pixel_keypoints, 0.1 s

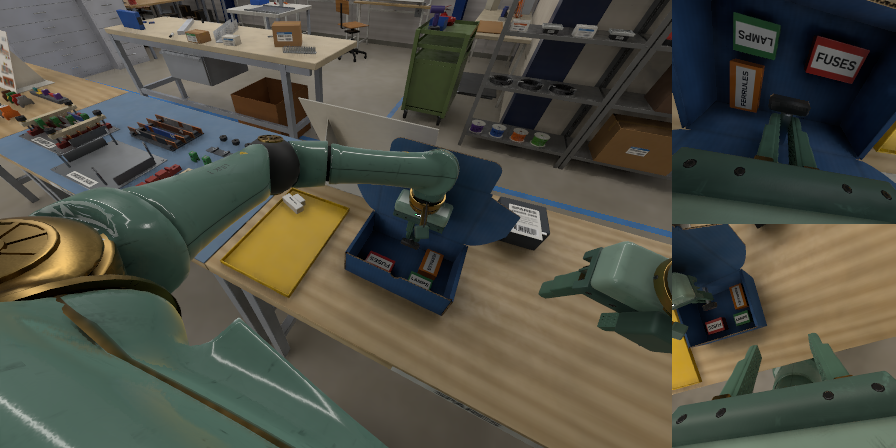R 306 102 319, 9 36 93, 83 49 -27, 60. L 194 27 632, 6 58 81, -87 -37 34, 12. Base. Head 36 48. Camera 1425, 0 -67 -74

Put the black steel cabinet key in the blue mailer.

R854605501 L583485544570525534578529541 B500500500
